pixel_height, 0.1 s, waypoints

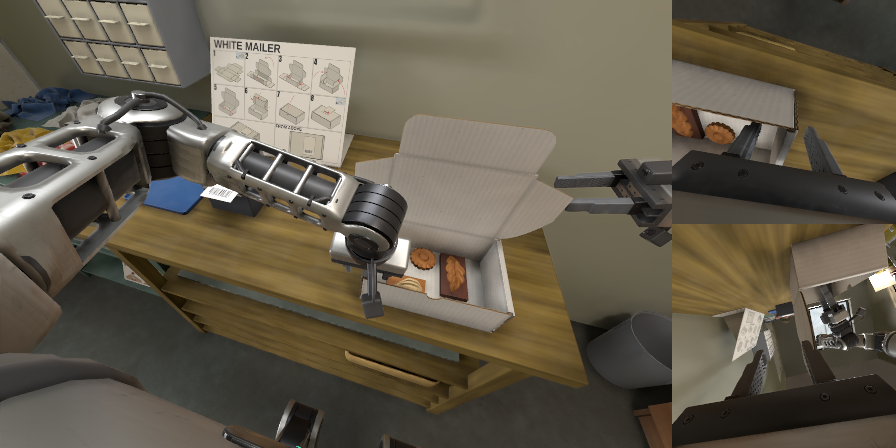R 389 285 326, -93 26 25, -26 0 -97, 50. L 58 409 256, 7 96 28, -96 0 26, 58. Base. Head 17 48. Camera 454, 0 74 67, 100 0 0

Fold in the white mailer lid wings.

R560197169500499500500 L366268045500500499460 B500500500 E497498
